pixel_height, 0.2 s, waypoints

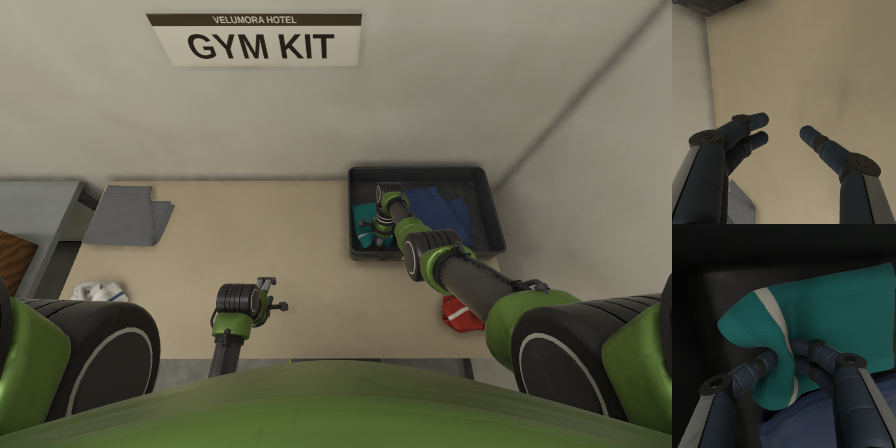R 153 990 438, -7 99 15, 0 -16 99, 10, tips 0 -13 144, 12 14 145, -12 14 145. L -201 868 196, 7 82 57, 0 57 -82, 34, tips 0 26 145, 12 -25 147, -12 -24 147. Base. Head 0 64. Camera 1028, 0 90 44, 100 0 0

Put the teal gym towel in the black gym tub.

R375234034497500499490t500526485i500480491m500479490 L269290160500500500499t500500500i500500500m500500500 B500500500
